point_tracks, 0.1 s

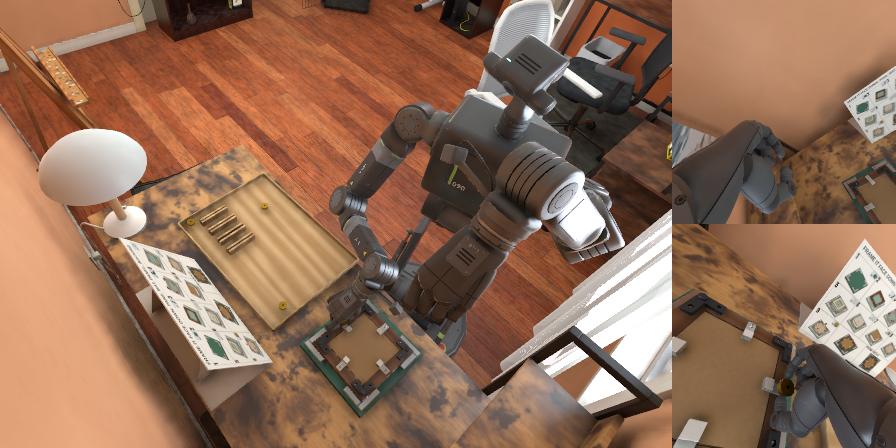R 18 283 1156, -8 59 80, -85 38 -37, 16, tips 16 25 107, 18 67 107, 7 45 63, -10 43 56, -22 42 51. L 130 107 586, -8 59 81, 75 -50 44, 6, tips 17 -32 106, 18 -62 108, 6 -43 74, -10 -41 66, -22 -39 59. Base. Camera 1145, 8 -59 -81
0: (345.6, 304.3, 1.060)
1: (346.5, 319.6, 1.163)
2: (336.0, 325.6, 1.150)
3: (0.016, 0.025, 0.107)
4: (0.018, 0.067, 0.107)
5: (0.007, 0.045, 0.063)
6: (-0.010, 0.043, 0.056)
7: (-0.022, 0.042, 0.051)
10: (450.8, 253.3, 0.490)
11: (430.6, 292.1, 0.592)
12: (419.0, 302.5, 0.581)
13: (0.017, -0.032, 0.106)
14: (0.018, -0.062, 0.108)
15: (0.006, -0.043, 0.074)
16: (-0.010, -0.041, 0.066)
17: (-0.022, -0.039, 0.059)
base: (0.000, 0.000, 0.000)

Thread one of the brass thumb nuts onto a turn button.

0: (345.6, 304.2, 1.060)
1: (346.8, 319.3, 1.163)
2: (335.7, 325.5, 1.150)
3: (0.016, 0.023, 0.107)
4: (0.017, 0.068, 0.108)
5: (0.007, 0.044, 0.065)
6: (-0.010, 0.042, 0.058)
7: (-0.022, 0.041, 0.052)
10: (450.8, 253.3, 0.490)
11: (430.6, 292.1, 0.592)
12: (419.1, 302.4, 0.581)
13: (0.017, -0.032, 0.107)
14: (0.017, -0.062, 0.108)
17: (-0.021, -0.039, 0.059)
